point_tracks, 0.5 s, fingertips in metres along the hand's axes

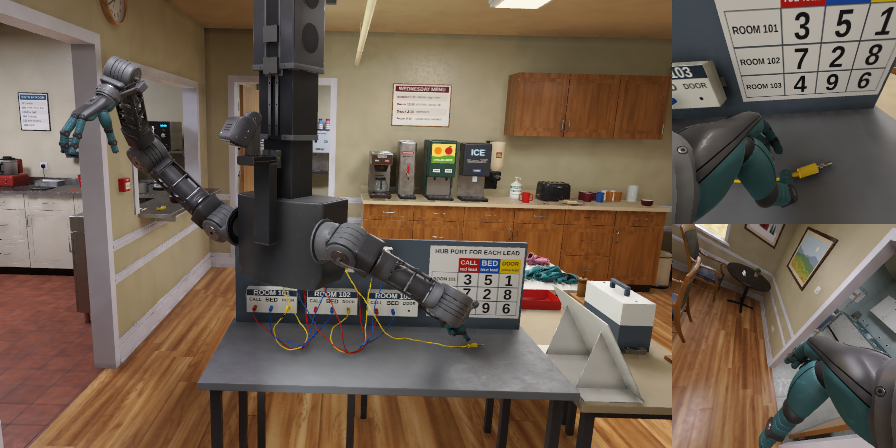R -612 -188 1255, -3 98 19, -55 15 -82, 96, tips 15 -12 123, 21 106 124, 4 106 125, -13 107 122. L 481 429 1873, 46 84 28, 24 19 -95, 15, tips 17 -26 106, 17 -68 108, 7 -44 74, -10 -40 66. Base. Camera 812, 3 -98 -19
0: (89.3, 99.5, 1.232)
1: (113.6, 147.9, 1.303)
2: (70.0, 149.0, 1.207)
3 thumb: (0.015, -0.012, 0.123)
4 index: (0.021, 0.106, 0.124)
5 middle: (0.004, 0.106, 0.125)
6 ring: (-0.013, 0.107, 0.122)
10: (450.1, 311.5, 1.839)
11: (465.0, 338.7, 1.856)
12: (460.5, 334.9, 1.890)
13 thumb: (0.017, -0.026, 0.106)
14 index: (0.017, -0.068, 0.108)
15 middle: (0.007, -0.044, 0.074)
16 ring: (-0.010, -0.040, 0.066)
base: (0.000, 0.000, 0.000)

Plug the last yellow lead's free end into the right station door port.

10: (457.6, 320.2, 1.852)
11: (472.2, 347.1, 1.869)
12: (467.5, 343.1, 1.903)
13 thumb: (0.017, -0.025, 0.106)
14 index: (0.017, -0.067, 0.108)
15 middle: (0.007, -0.043, 0.073)
